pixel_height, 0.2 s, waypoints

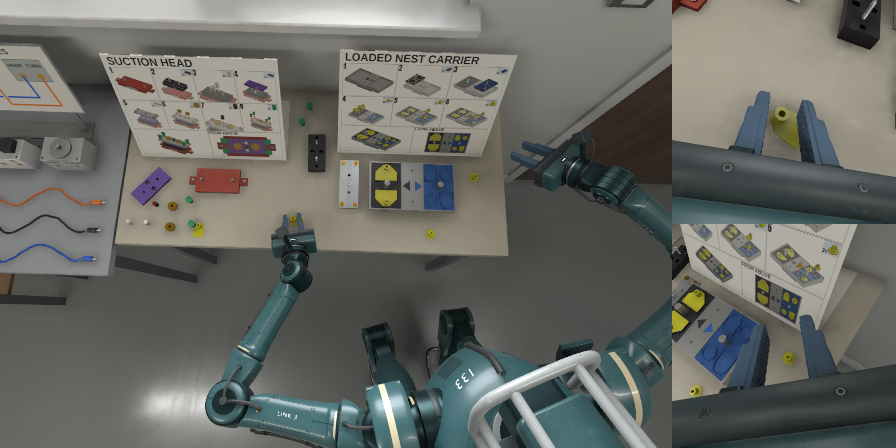R 443 880 368, -53 61 59, 75 0 67, 30. L -117 1067 248, -12 57 81, 99 1 15, 27. Base. Camera 1095, 0 98 21, 100 0 0

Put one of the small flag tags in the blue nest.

R521150215 L292218022499499499501 B500500500
